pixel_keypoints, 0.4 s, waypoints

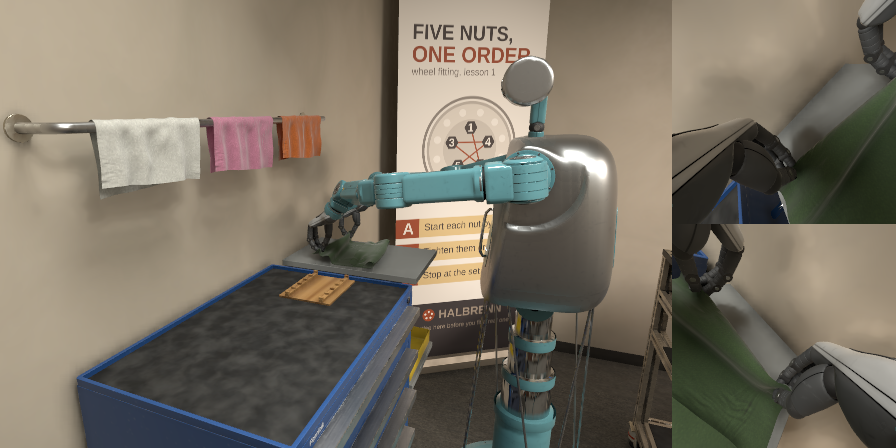R 53 41 1644, 2 97 25, -95 -6 31, 0, tips 17 46 121, 21 59 124, 4 56 123. L -50 80 1473, 1 97 24, 87 11 -48, 0, tips 16 -42 123, 22 -54 124, 5 -52 123. Base. Camera 1439, -1 -97 -24

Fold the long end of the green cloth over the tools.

R519461490521508491516508491t502516492i499485494m500496498 L489474489493528490488527490t503479490i498514494m500505497 B500500500
